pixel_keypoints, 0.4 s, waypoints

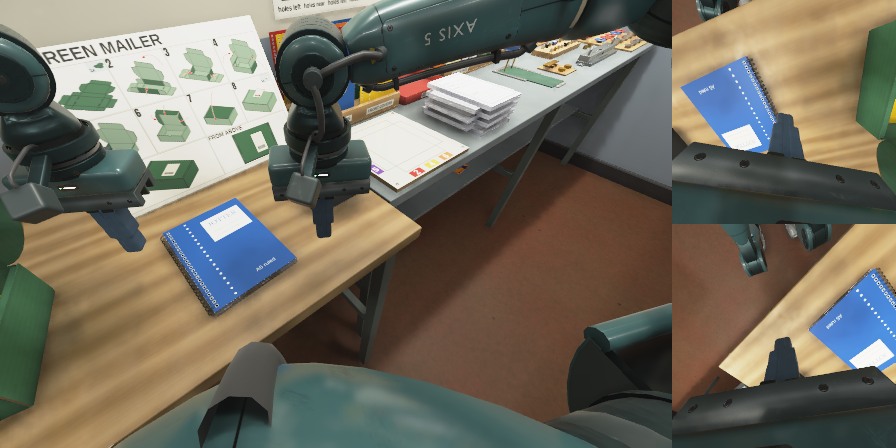R -18 4 397, 1 70 71, -99 9 -8, 0. L -269 22 372, 1 70 71, -99 10 -9, 0. Base. Head -14 46. Camera 396, 0 -69 -72

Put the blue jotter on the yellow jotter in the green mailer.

R444398482464512479451507494 L266337724307446686316449671 E501499
